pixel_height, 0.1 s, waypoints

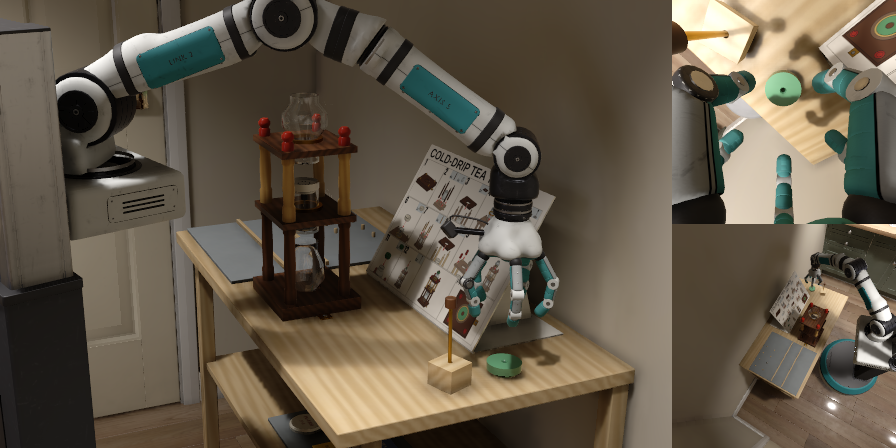R 274 593 1390, -1 100 1, 94 1 34, 92, tips 0 -54 146, 51 -16 147, 32 43 146, -32 44 147, -51 -17 147. Base. Camera 715, 0 31 95, 100 0 0

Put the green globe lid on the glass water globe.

R506330074499501499501t500500500i501500500m500500500r500500500l500500500 B500500500
